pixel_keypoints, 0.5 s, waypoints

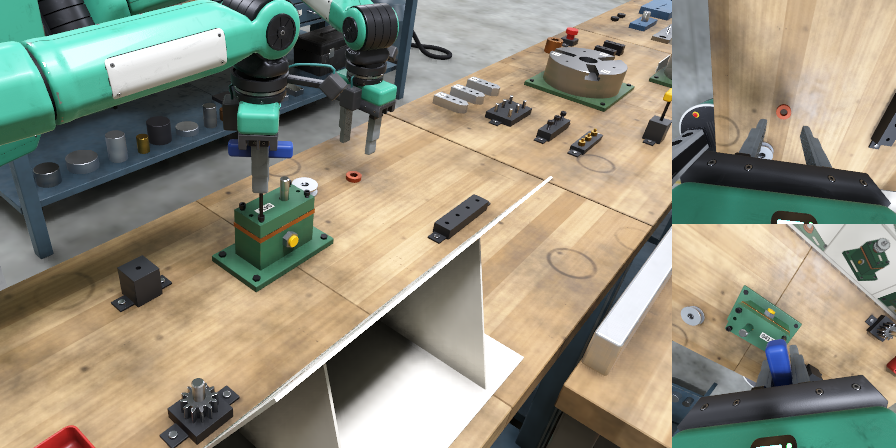R -101 -61 787, -7 81 58, 5 59 -81, 17. L 40 -152 1074, -8 81 58, 75 43 -51, 50. Camera 580, 7 -81 -58

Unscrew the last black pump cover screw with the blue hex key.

R425296493428417484421426504 L527282500535386500506365500
